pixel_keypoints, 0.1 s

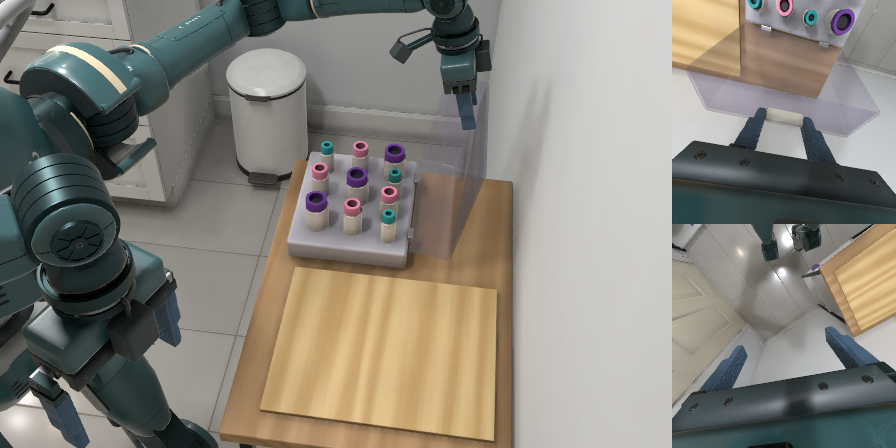R -184 136 701, 0 70 72, 52 -61 59, 110. L 208 -178 1260, 25 70 67, 15 -71 69, 50. Base. Camera 1040, 0 -70 -72

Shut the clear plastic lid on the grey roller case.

R259600500 L620232501632311499631348503 B500500500
